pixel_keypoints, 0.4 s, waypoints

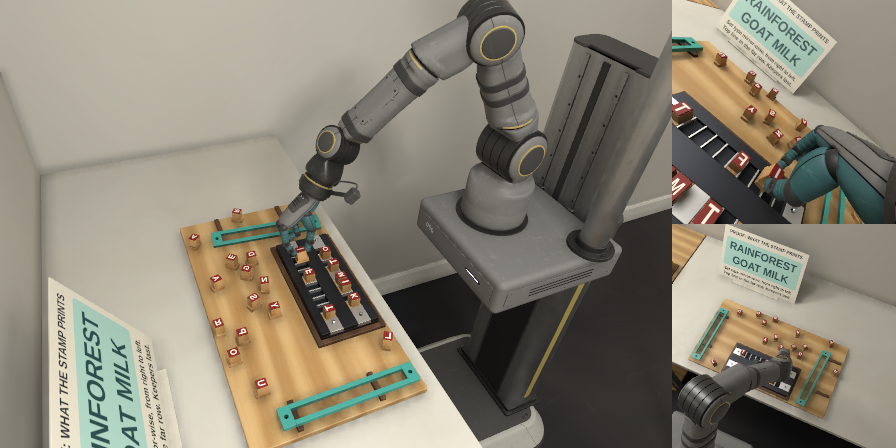R -71 48 1007, 10 82 57, -92 29 -25, 6, tips 14 25 104, 13 51 105, 5 38 53. Base. Camera 754, 5 -77 -63

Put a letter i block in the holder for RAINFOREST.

R453468510467541509458546511t500512496i502488496m500500500 B500500500
